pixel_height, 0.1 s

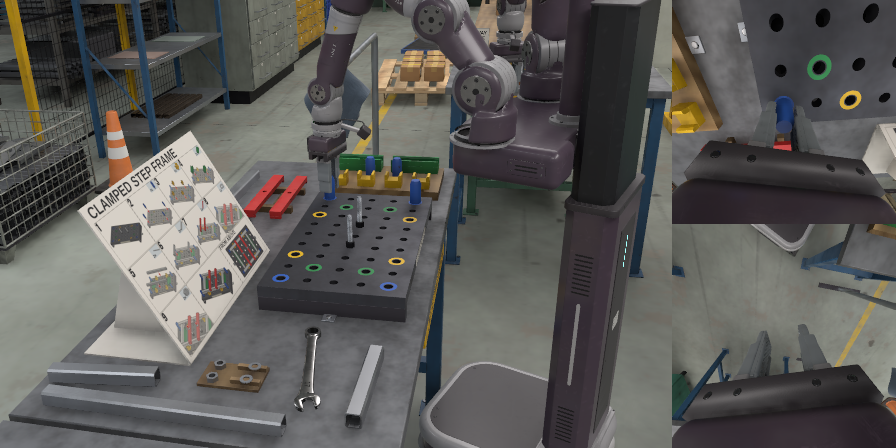R 455 463 1943, 0 100 0, -99 0 -13, 40. L -35 582 1543, 0 100 0, -47 0 -88, 24. Base. Camera 643, -1 40 91, 100 3 0

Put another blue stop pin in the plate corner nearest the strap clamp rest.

R505087180 L328184061500500500516
